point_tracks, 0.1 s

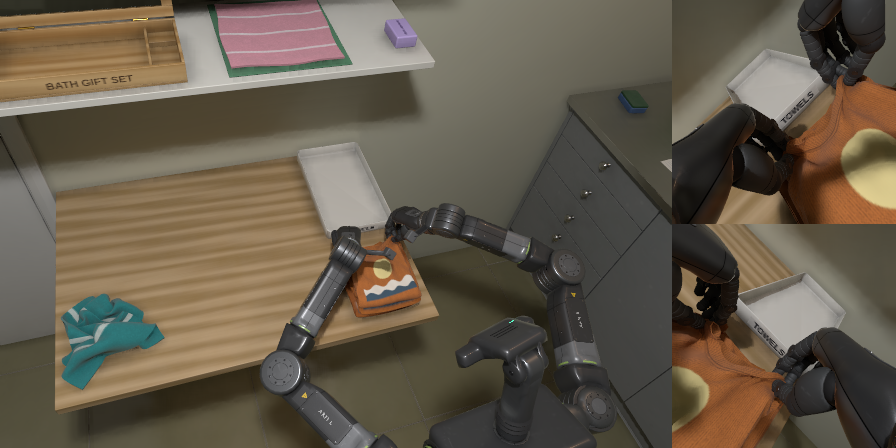R 163 38 1501, -22 59 77, -57 -72 39, 0, tips 17 44 122, 23 57 125, 4 56 124, -12 52 121, -27 54 109. L 44 80 1472, -1 50 86, -2 86 -50, 0, tips 17 -46 119, 21 -59 124, 4 -60 124, -13 -59 122, -28 -61 109. Base. Camera 1244, 9 -63 -77
0: (406.9, 210.5, 1.408)
1: (395.3, 239.2, 1.497)
2: (390.9, 234.0, 1.505)
3: (0.017, 0.044, 0.122)
4: (0.023, 0.057, 0.125)
5: (0.004, 0.056, 0.124)
6: (-0.012, 0.052, 0.121)
7: (-0.027, 0.054, 0.109)
10: (352.4, 230.8, 1.369)
11: (350.8, 255.3, 1.467)
12: (350.8, 248.9, 1.477)
13: (0.017, -0.046, 0.119)
14: (0.021, -0.059, 0.124)
15: (0.004, -0.060, 0.124)
16: (-0.013, -0.059, 0.122)
17: (-0.028, -0.061, 0.109)
base: (0.000, 0.000, 0.000)

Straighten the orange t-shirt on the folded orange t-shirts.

0: (406.8, 210.5, 1.408)
1: (395.3, 239.2, 1.497)
2: (390.9, 234.0, 1.505)
3: (0.019, 0.066, 0.111)
4: (0.020, 0.040, 0.118)
5: (0.005, 0.050, 0.121)
10: (352.5, 230.9, 1.369)
11: (350.8, 254.9, 1.469)
12: (350.9, 248.4, 1.479)
13: (0.018, -0.057, 0.115)
14: (0.020, -0.048, 0.121)
15: (0.004, -0.055, 0.122)
16: (-0.013, -0.056, 0.122)
17: (-0.028, -0.058, 0.109)
